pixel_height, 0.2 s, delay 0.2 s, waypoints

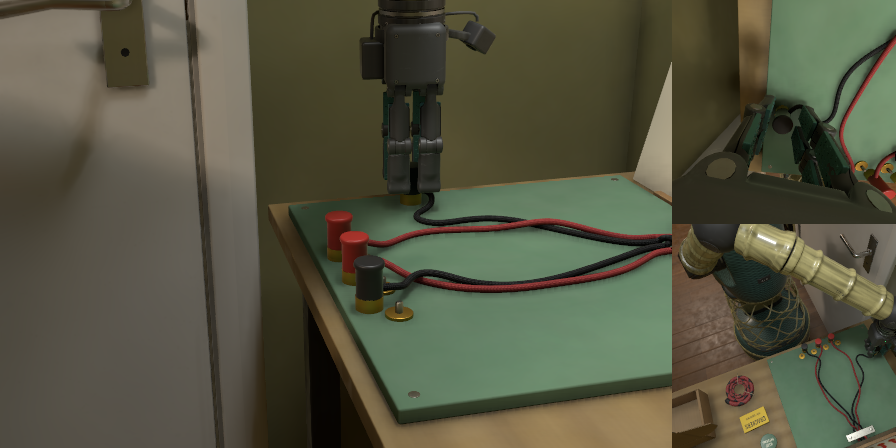R 70 286 908, 1 100 0, 5 0 -100, 34. Camera 323, -1 36 93, 100 2 0

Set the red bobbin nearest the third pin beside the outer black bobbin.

R407136074500500500500
